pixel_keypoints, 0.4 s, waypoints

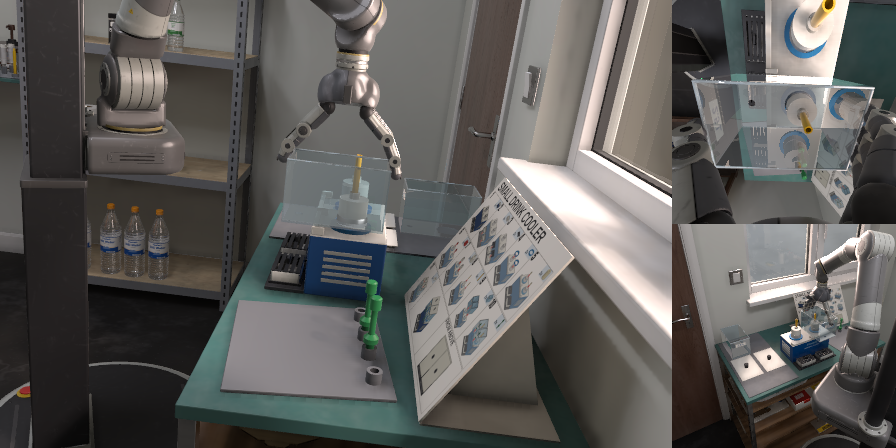R 9 -114 1195, -11 95 30, 99 12 -2, 152, tips 0 -108 165, 30 104 170, 0 104 169, -30 104 169. Base. Camera 507, 11 -95 -31

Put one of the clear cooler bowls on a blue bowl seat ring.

R512308495459396497550411496t500524512i500484507m500491505r500485507 B500500500
